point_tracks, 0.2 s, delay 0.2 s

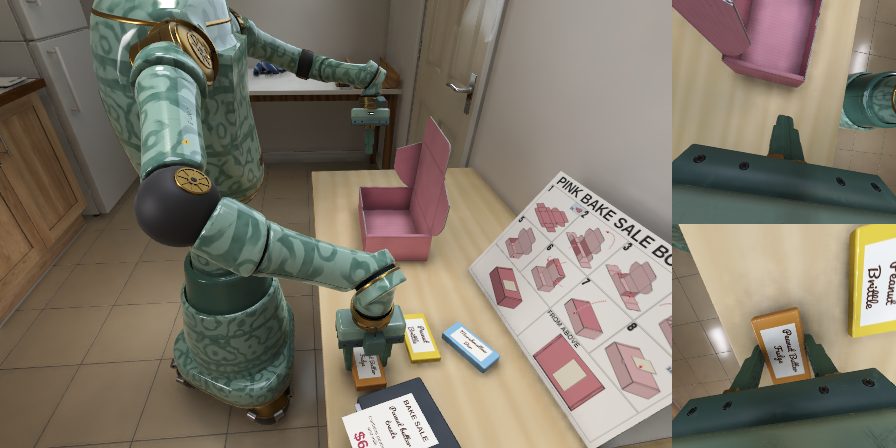R 55 251 662, -2 82 58, 99 -6 12, 54. L 101 -226 1099, -1 97 23, -100 0 -2, 0. Base. Camera 603, 1 -82 -57
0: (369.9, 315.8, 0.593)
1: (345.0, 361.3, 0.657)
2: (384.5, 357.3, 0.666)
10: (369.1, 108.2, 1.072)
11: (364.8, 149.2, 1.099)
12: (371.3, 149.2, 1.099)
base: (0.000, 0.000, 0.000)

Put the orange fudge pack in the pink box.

0: (377.0, 265.9, 0.580)
1: (353.5, 315.3, 0.649)
2: (389.6, 316.4, 0.648)
10: (369.0, 108.1, 1.072)
11: (364.7, 149.1, 1.099)
12: (371.2, 149.1, 1.099)
